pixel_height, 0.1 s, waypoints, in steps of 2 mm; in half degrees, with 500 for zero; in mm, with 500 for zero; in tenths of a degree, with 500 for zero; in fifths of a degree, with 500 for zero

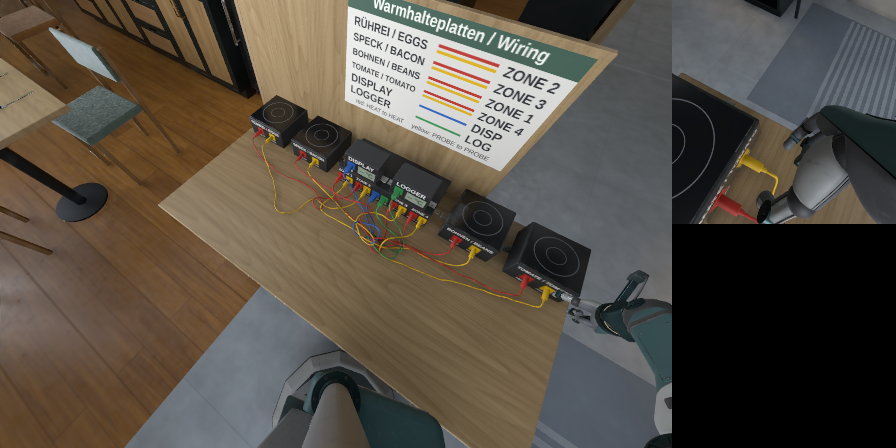R 597 687 129, -21 80 57, 69 53 -49, 40, tips 15 10 119, 15 86 122, 6 44 75. Base. Head 108 62. Camera 1579, 0 88 47, 100 0 0

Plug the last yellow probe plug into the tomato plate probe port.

R567313460499493500506t500495504i500503502m500500500 B500500500 E499500
